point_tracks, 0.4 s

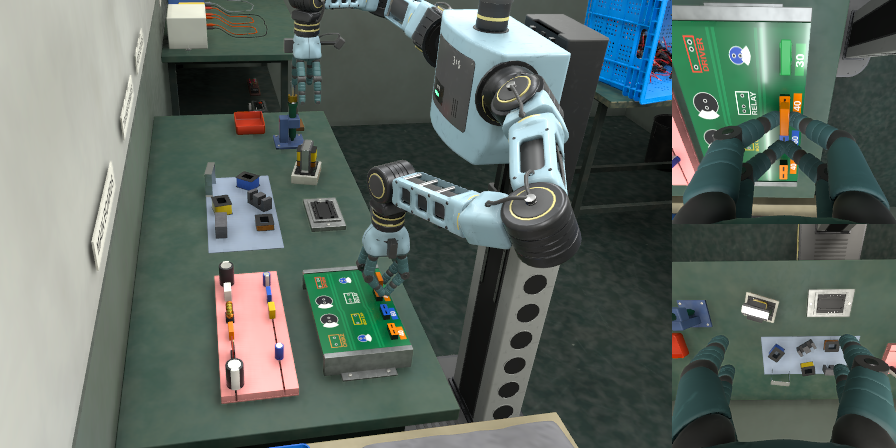R -74 -330 1582, -4 85 52, 19 52 -83, 112, tips 19 -66 131, 19 66 131, -19 66 131, -19 -66 131. L 87 115 1239, -5 85 52, 98 -6 19, 3, tips 18 10 130, 19 -9 131, -19 -4 131, -19 6 130. Base. Camera 826, 4 -85 -52
0: (305.6, 38.9, 1.519)
1: (301.0, 79.0, 1.637)
2: (309.0, 97.7, 1.527)
3: (0.019, -0.066, 0.131)
4: (0.019, 0.066, 0.131)
5: (-0.019, 0.066, 0.131)
6: (-0.019, -0.066, 0.131)
10: (386.0, 229.7, 1.177)
11: (386.1, 282.4, 1.241)
12: (374.7, 283.3, 1.237)
13: (0.018, 0.010, 0.130)
14: (0.019, -0.009, 0.131)
15: (-0.019, -0.004, 0.131)
16: (-0.019, 0.006, 0.130)
base: (0.000, 0.000, 0.000)

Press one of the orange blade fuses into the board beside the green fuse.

0: (305.6, 38.8, 1.519)
1: (301.0, 79.0, 1.636)
2: (309.1, 97.6, 1.527)
10: (385.9, 232.8, 1.181)
11: (384.7, 285.1, 1.245)
12: (374.7, 285.9, 1.241)
13: (0.018, -0.008, 0.121)
14: (0.019, 0.019, 0.113)
15: (-0.019, 0.023, 0.112)
16: (-0.019, -0.020, 0.113)
